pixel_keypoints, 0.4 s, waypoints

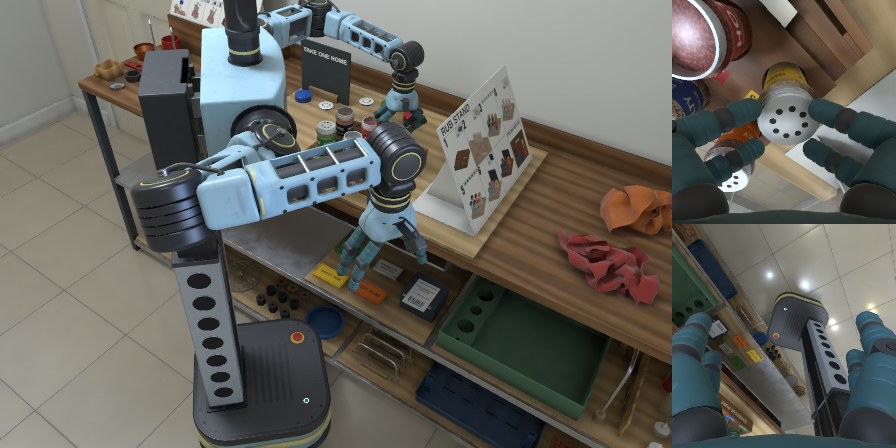R 78 65 901, -2 74 68, -88 30 -36, 112, tips 19 -66 131, 19 66 131, -19 66 131, -19 -66 131. L 173 -255 1511, -2 74 67, 99 -7 11, 31, tips 19 24 112, 19 -23 112, -19 -23 113, -19 23 112. Base. Camera 966, 2 -74 -67

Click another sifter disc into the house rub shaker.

R553474501579537501512576501t500500500i500500500m500500500r500500500 L560263517567319520545325513t500508503i500492502m500493502r500509503 B500500500
